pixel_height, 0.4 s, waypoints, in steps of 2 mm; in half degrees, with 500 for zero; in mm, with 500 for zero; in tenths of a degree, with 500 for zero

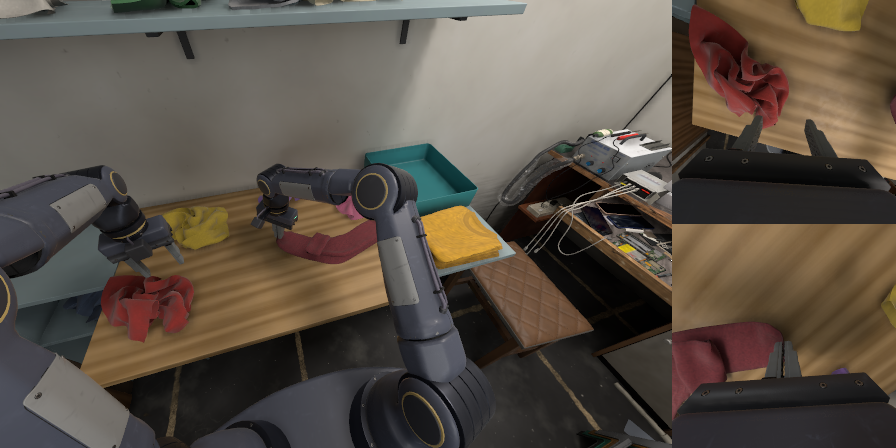R -184 602 515, -13 99 5, -94 -14 32, 2. L -402 482 318, 0 100 0, 86 0 50, 60. Base. Camera 1423, 0 73 68, 100 0 0

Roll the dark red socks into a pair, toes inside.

R284233414508500525502 L162264470 B500500500
